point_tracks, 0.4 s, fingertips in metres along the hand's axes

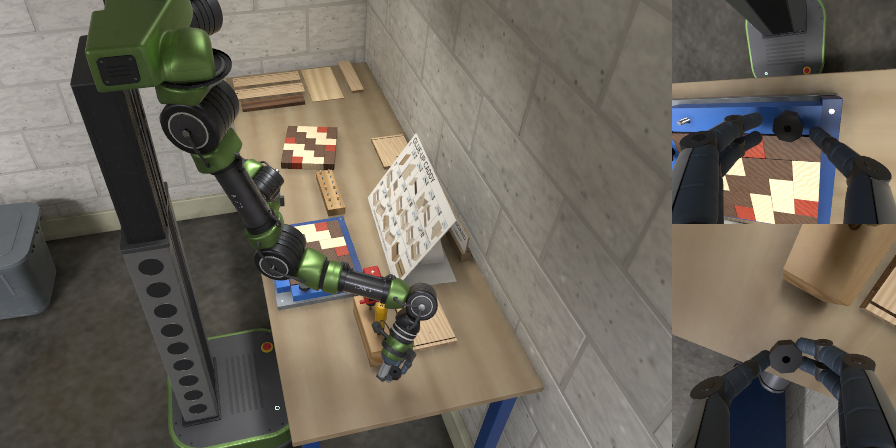R 146 373 1438, 0 72 70, 71 -49 51, 25, tips 0 -20 144, 12 21 146, -12 21 146. L -197 28 1797, 1 82 57, -7 -57 82, 51, tips 0 37 146, 12 -31 146, -12 -32 147. Base. Camera 1345, 0 -72 -69
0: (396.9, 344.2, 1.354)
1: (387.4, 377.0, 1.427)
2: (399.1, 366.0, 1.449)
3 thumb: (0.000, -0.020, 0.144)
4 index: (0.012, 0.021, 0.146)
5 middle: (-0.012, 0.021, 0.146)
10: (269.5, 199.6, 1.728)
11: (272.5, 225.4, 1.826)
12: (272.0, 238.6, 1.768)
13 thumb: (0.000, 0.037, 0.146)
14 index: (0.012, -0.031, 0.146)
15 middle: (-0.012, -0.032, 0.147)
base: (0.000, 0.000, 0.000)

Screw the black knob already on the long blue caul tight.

0: (396.2, 344.1, 1.353)
1: (388.7, 375.1, 1.430)
2: (396.6, 367.6, 1.445)
3 thumb: (0.000, 0.002, 0.134)
4 index: (0.012, -0.001, 0.137)
5 middle: (-0.012, 0.001, 0.138)
10: (268.8, 199.0, 1.728)
11: (272.0, 225.1, 1.825)
12: (271.5, 237.7, 1.769)
13 thumb: (0.000, 0.033, 0.146)
14 index: (0.012, -0.032, 0.146)
15 middle: (-0.012, -0.031, 0.146)
